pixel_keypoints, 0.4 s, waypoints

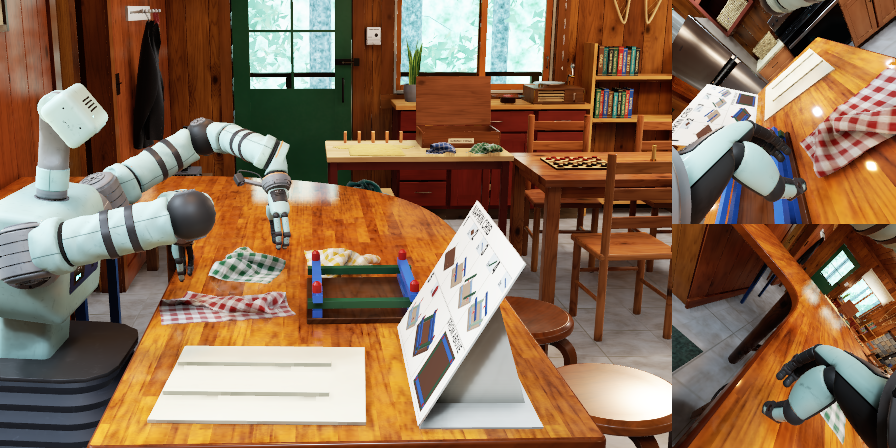R -349 114 1960, 0 97 24, 3 -24 97, 30, tips 13 18 104, 18 61 105, 3 61 105. L -127 39 1874, 0 97 25, -31 -24 92, 34, tips 13 -16 104, 18 -63 105, 4 -62 105. Base. Camera 1626, 0 -97 -24

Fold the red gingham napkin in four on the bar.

R345490483345572481349561485t500500500i500501500m500500500 L442454493440530492444539495t500498500i500502500m500502500 B500500500
